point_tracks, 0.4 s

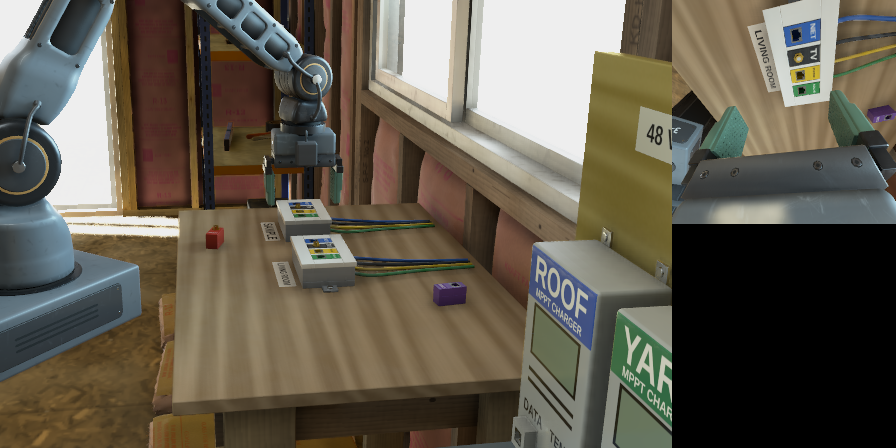R -53 -48 1334, -2 96 29, 99 -4 17, 94. Base. Camera 480, 1 -96 -29
0: (302.1, 119.2, 1.299)
1: (266.4, 194.5, 1.324)
2: (336.8, 192.4, 1.344)
base: (0.000, 0.000, 0.000)

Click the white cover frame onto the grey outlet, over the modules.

done
